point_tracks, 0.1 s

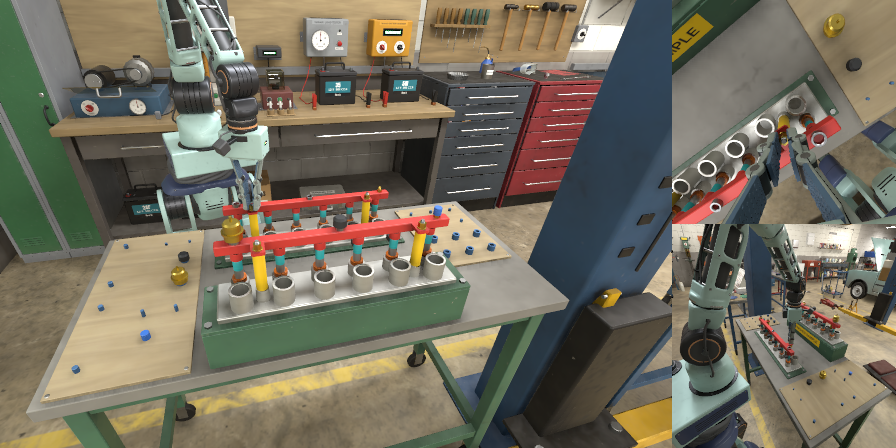R -209 -56 853, -3 84 54, -99 -8 7, 12. Base. Camera 567, 3 -84 -54
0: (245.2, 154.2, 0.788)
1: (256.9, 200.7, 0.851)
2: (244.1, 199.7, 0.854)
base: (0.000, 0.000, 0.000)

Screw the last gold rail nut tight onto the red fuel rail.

0: (245.2, 154.2, 0.787)
1: (254.6, 201.8, 0.847)
2: (246.4, 198.6, 0.858)
